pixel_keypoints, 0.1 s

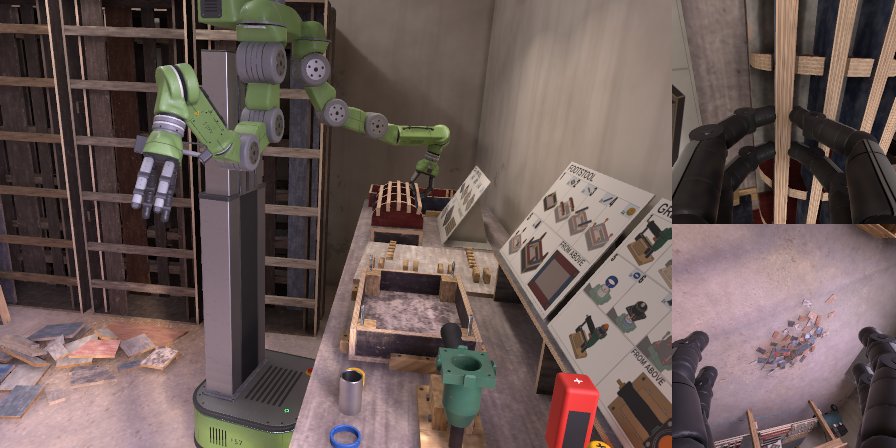R -350 -28 903, -14 98 -15, 27 -11 -96, 126, tips 18 -74 147, 18 74 147, -18 74 147, -18 -74 147. L 345 -129 2007, -31 90 30, -94 -33 2, 7, tips 19 10 145, 18 -13 145, -18 -13 145, -18 10 146. Base. Camera 571, 4 -96 -27

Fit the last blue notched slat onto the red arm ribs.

R330386501t500500500i500500500m500500500r500500500 L591400495579440495583441495t500470482i499545465m499545465r499457469 B500500500
